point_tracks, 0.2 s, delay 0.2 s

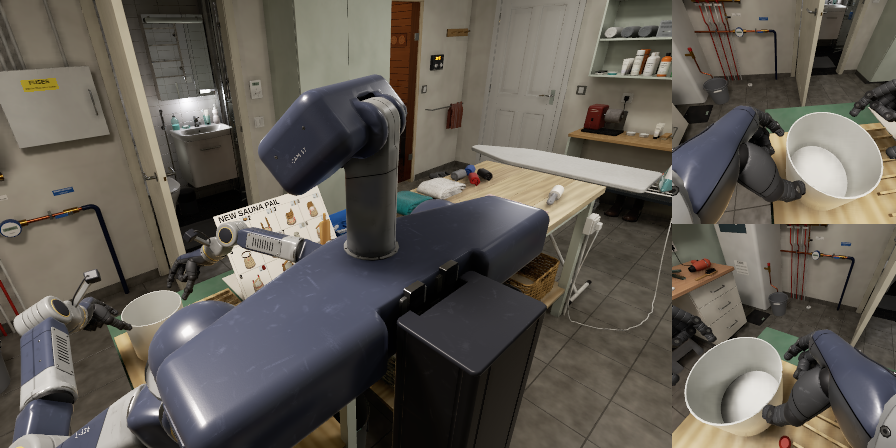R -447 184 1042, -37 93 -4, -76 -27 60, 48, tips 15 4 124, 15 90 125, 6 44 74, -10 41 66, -22 39 59. L -549 241 936, 43 49 76, 75 27 -60, 47, tips 15 -4 124, 15 -89 125, 7 -44 74, -10 -40 66, -21 -39 59. Base. Camera 1645, -4 -89 -45
0: (192.8, 248.5, 1.047)
1: (182.6, 292.8, 1.022)
2: (170.6, 283.8, 1.062)
3: (0.015, 0.004, 0.124)
4: (0.015, 0.090, 0.125)
5: (0.006, 0.044, 0.074)
6: (-0.010, 0.041, 0.066)
7: (-0.022, 0.039, 0.059)
10: (72.8, 302.4, 0.845)
11: (123.9, 323.8, 0.916)
12: (113.3, 312.5, 0.956)
13: (0.015, -0.004, 0.124)
14: (0.015, -0.089, 0.125)
15: (0.007, -0.044, 0.074)
16: (-0.010, -0.040, 0.066)
17: (-0.021, -0.039, 0.059)
base: (0.000, 0.000, 0.000)

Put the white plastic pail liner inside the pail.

0: (193.3, 253.4, 1.050)
1: (183.2, 297.6, 1.026)
2: (171.2, 288.4, 1.066)
4: (0.016, 0.090, 0.125)
6: (-0.010, 0.041, 0.065)
7: (-0.021, 0.039, 0.059)
10: (78.0, 305.6, 0.857)
11: (128.3, 326.2, 0.928)
12: (117.8, 314.9, 0.968)
15: (0.006, -0.043, 0.074)
16: (-0.010, -0.040, 0.065)
17: (-0.020, -0.039, 0.059)
